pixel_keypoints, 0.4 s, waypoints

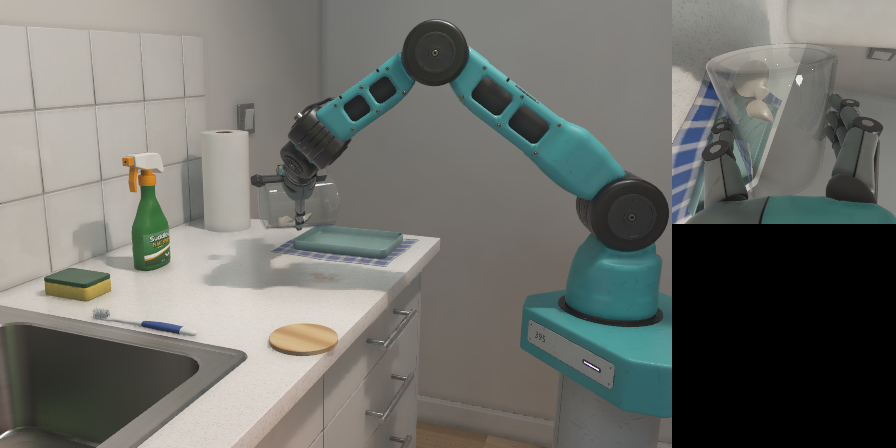R -89 -57 1386, -17 31 93, -21 -94 28, 100, tips 0 -63 122, 19 51 124, 0 51 123, -19 52 123. Camera 395, 0 -97 -24

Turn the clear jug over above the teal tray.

R475421505464491502461421503t500523506i500488501m500487501r500487502
